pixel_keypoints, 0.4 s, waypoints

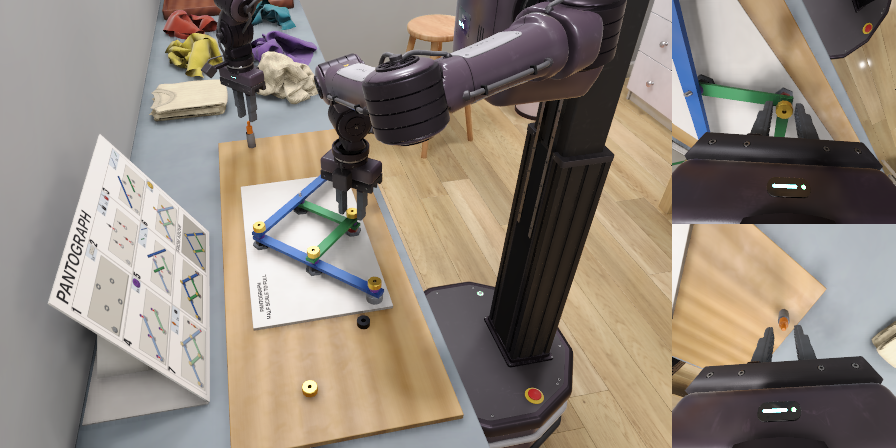R -221 -274 1384, 3 78 63, -77 -38 51, 29. L 32 -28 1116, 4 77 63, 86 30 -42, 31. Base. Camera 1541, -3 -77 -63

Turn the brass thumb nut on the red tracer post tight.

R404267500 L514403500527474514503482485 B499500500
